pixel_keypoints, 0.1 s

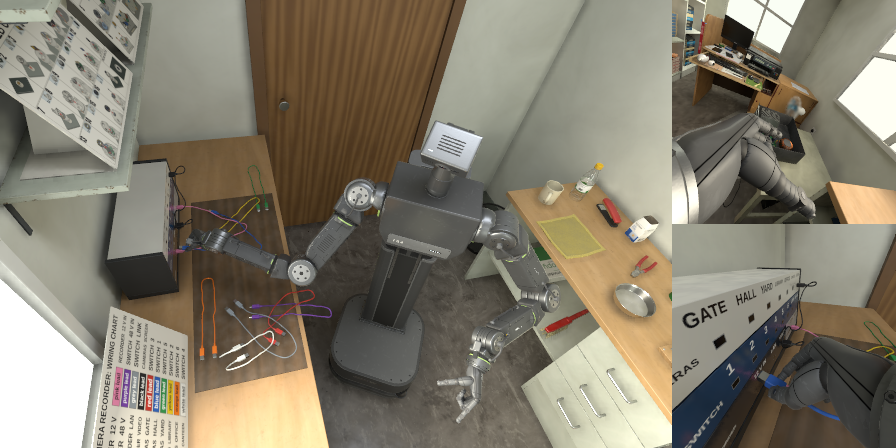R -534 83 1395, -68 58 45, -23 -75 62, 3, tips 15 29 105, 13 50 105, 6 38 52, -8 36 47, -19 35 43. L 309 480 1047, -90 44 2, -38 -79 48, 61, tips 13 11 103, 13 -88 104, 5 -37 62, -8 -34 56, -18 -32 50. Base. Camera 1282, 8 -65 -76

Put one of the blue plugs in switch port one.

R365504492351537499350533494t500512496i501490496m500500500r500499501l500500501 L652733500606742498619783502t500500500i500499500m500500500r500500500l500500500 B500500500
